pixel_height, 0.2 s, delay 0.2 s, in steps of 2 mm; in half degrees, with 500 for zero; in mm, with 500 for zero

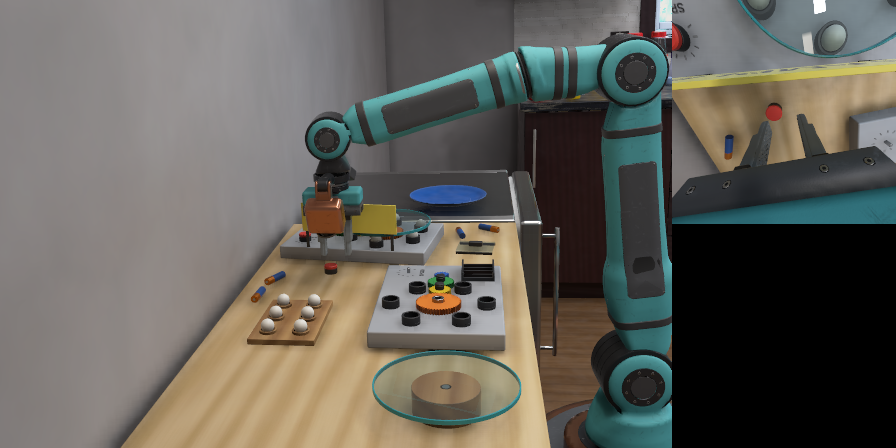R -27 480 1480, 0 100 0, 99 0 -17, 37. Camera 1392, -2 28 96, 100 6 0

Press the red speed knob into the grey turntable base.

R329247456501500501500
